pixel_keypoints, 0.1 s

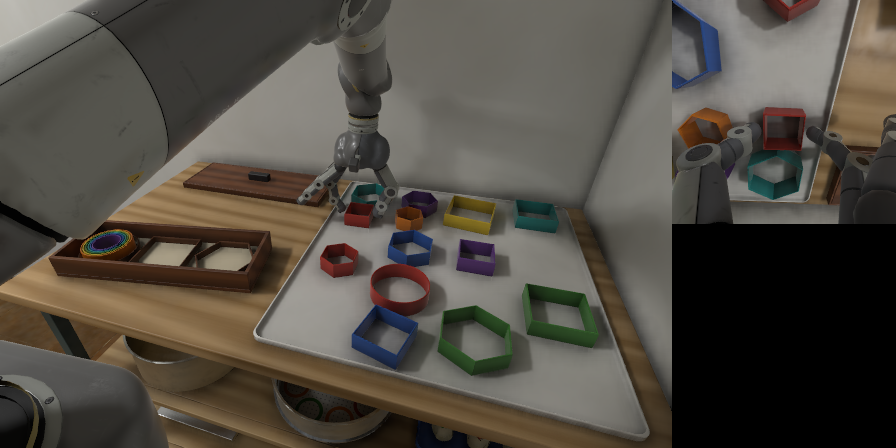R 52 -40 839, -1 84 54, -96 -15 23, 61, tips 0 -44 176, 30 125 157, 0 41 178, -30 122 160. Base. Camera 458, -2 -85 -53

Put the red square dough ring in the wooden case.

R525396500535475503510469497t500506500i500500500m500493500r500504496 B500500500
